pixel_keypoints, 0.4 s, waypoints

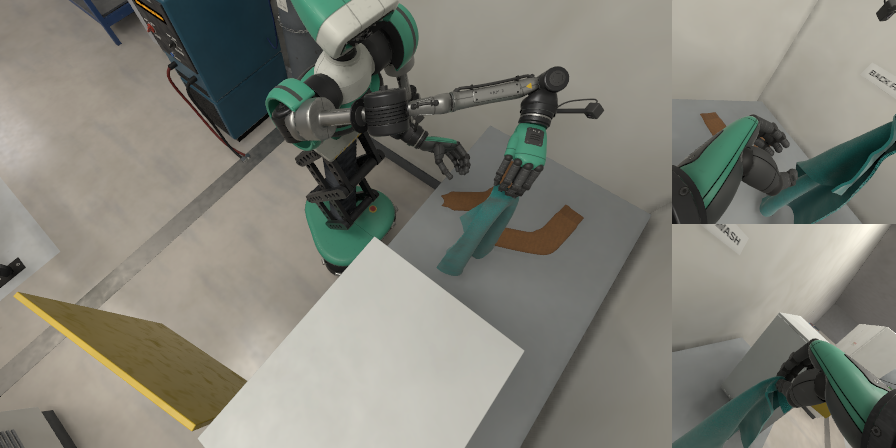R 399 -77 724, -9 73 68, -32 62 -71, 0, tips 14 44 122, 19 58 125, 4 56 125, -12 52 122, -27 54 110. L 356 -152 951, 36 93 -8, -93 35 -10, 34, tips 15 -22 124, 21 -72 125, 4 -72 126, -12 -72 122, -28 -74 109. Base. Camera 1993, -5 -40 -91

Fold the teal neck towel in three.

R703375500676443500676451500t507535477i501476489m501488494 L604366500613425500626418499t500500500m500500500r500500500l500500500 B500500500
